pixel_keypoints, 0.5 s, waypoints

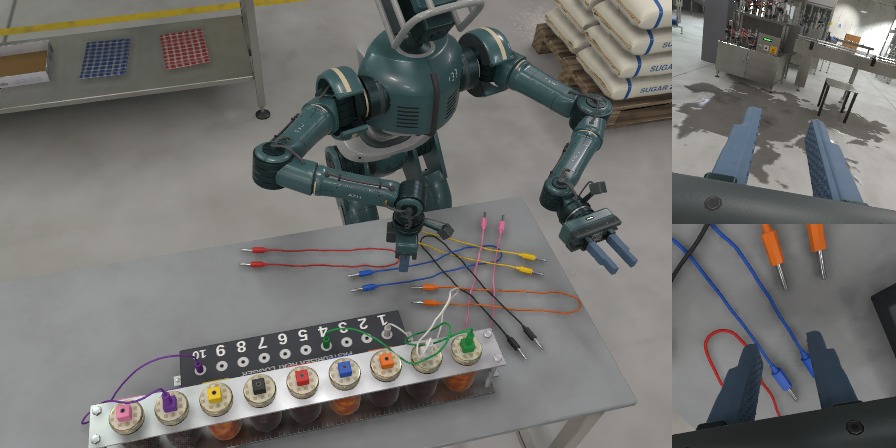R 159 83 1408, 1 66 75, -10 75 -65, 36. L 561 78 1186, 39 69 -61, -92 29 -25, 36. Base. Camera 2050, -1 -65 -76

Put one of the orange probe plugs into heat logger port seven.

R570502500 L707489492732572544748551551 B500500500
